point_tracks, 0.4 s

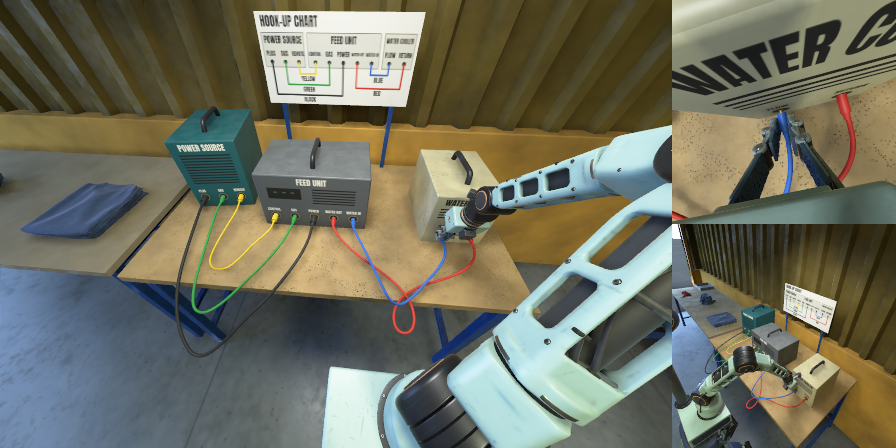R 374 42 780, 2 34 94, 100 5 -4, 15. Base. Camera 662, 0 -69 -72
0: (459.8, 223.3, 0.667)
1: (437.5, 234.7, 0.781)
2: (447.6, 235.3, 0.779)
base: (0.000, 0.000, 0.000)

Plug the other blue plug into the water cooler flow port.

0: (458.4, 219.9, 0.677)
1: (438.6, 231.4, 0.791)
2: (444.3, 231.7, 0.790)
